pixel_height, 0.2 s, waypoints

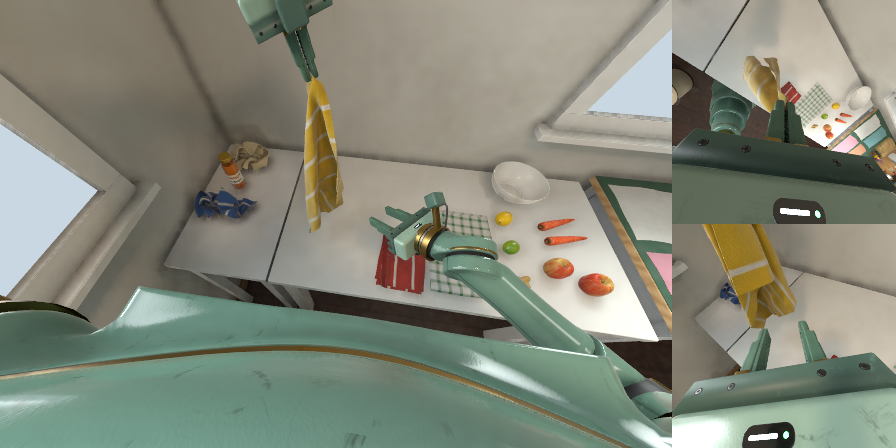R 109 448 279, -53 48 70, 80 0 60, 40. L -46 194 407, 22 96 14, 90 -26 35, 3. Base. Head 8 60. Camera 745, 0 87 50, 100 0 0

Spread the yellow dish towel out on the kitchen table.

R381216298500500500503 L307069551500500500497 B500500500
